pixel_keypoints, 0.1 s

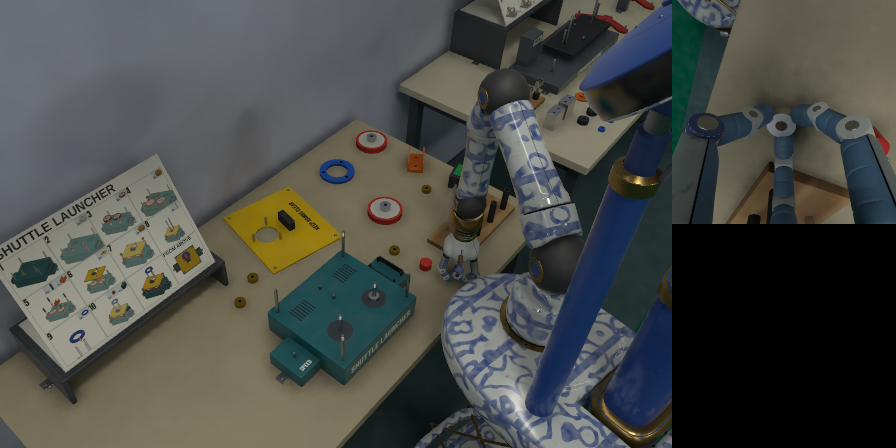R 311 132 1674, 0 72 69, -74 -47 49, 19, tips 0 -19 146, 14 8 146, -16 9 146. Base. Camera 2022, 0 -71 -70

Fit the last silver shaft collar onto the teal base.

R624526500621577502614571497t500510496i487493493m513493493 B500500500
